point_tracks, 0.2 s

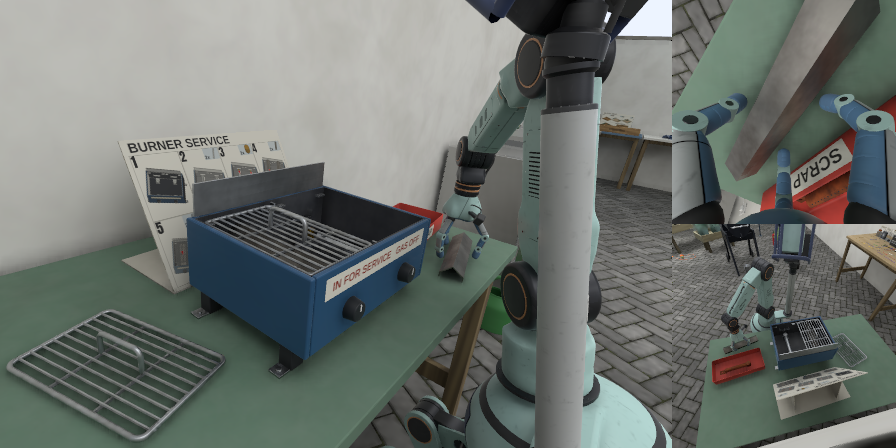R 308 64 987, -9 93 36, -91 -22 34, 92, tips 0 -54 147, 46 26 146, -47 27 146. Base. Camera 1173, 10 -93 -36
0: (462.4, 204.0, 0.945)
1: (475.0, 252.7, 0.968)
2: (431.5, 242.5, 1.006)
3: (0.000, -0.054, 0.147)
4: (0.046, 0.026, 0.146)
5: (-0.047, 0.027, 0.146)
base: (0.000, 0.000, 0.000)

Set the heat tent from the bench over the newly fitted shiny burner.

0: (461.4, 208.1, 0.948)
1: (473.7, 256.5, 0.972)
2: (430.9, 246.3, 1.010)
3: (0.000, -0.055, 0.147)
4: (0.048, 0.027, 0.146)
5: (-0.048, 0.028, 0.146)
